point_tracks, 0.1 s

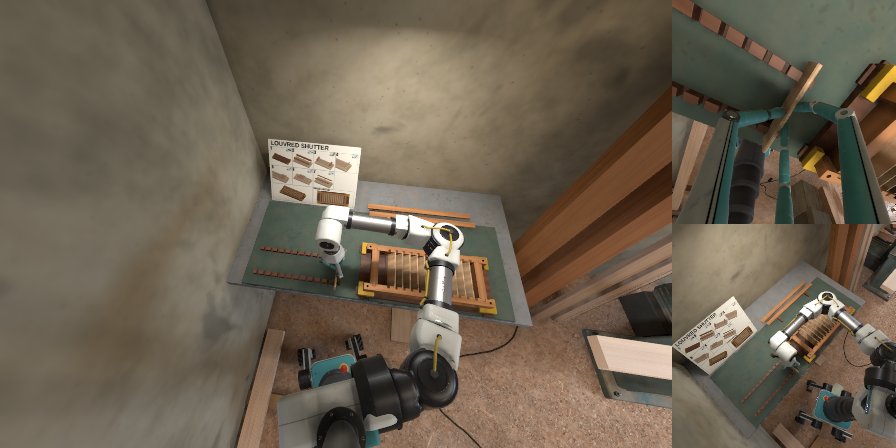R 2 185 993, 9 51 85, 99 8 -15, 18, tips 0 -4 198, 18 11 200, -17 11 200. Base. Camera 999, 0 -50 -86
0: (332.8, 256.2, 0.891)
1: (331.1, 267.2, 0.996)
2: (340.0, 268.1, 0.991)
3: (0.000, -0.004, 0.198)
4: (0.018, 0.011, 0.200)
5: (-0.017, 0.011, 0.200)
base: (0.000, 0.000, 0.000)

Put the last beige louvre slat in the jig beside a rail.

0: (332.8, 254.5, 0.878)
1: (331.5, 265.9, 0.983)
2: (339.7, 266.7, 0.978)
3: (0.000, 0.006, 0.195)
4: (0.017, 0.003, 0.199)
5: (-0.017, 0.004, 0.199)
